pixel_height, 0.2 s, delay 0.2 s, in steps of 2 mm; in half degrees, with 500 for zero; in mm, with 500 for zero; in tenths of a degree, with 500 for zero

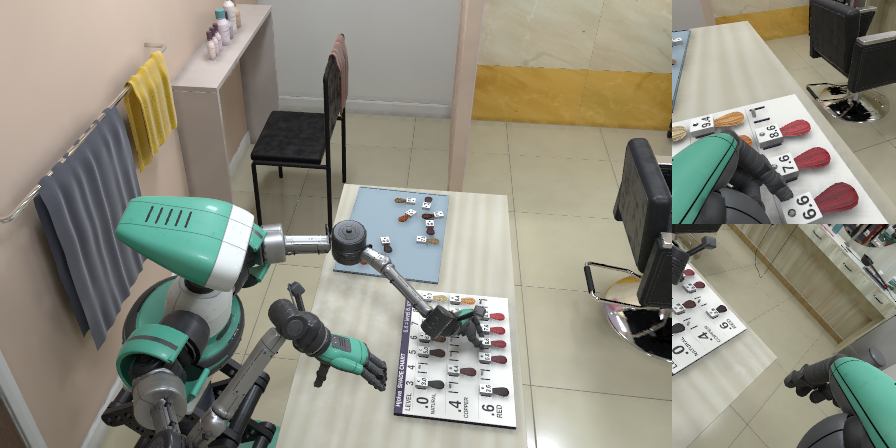R 5 1019 838, 1 100 1, 99 -1 10, 96, tips 15 -12 123, 21 106 124, 4 106 125, -13 107 122, -28 104 102. L 357 1323 1214, 54 84 -9, -19 1 -98, 12, tips 16 -27 124, 15 -64 126, 7 -44 65, -10 -42 58, -22 -41 53. Base. Camera 2191, -1 61 79, 100 2 0

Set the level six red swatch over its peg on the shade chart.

R348378586t500500500 L480338433501500500488t499494498i501507498m500500500r499500499l501500499 B500500500
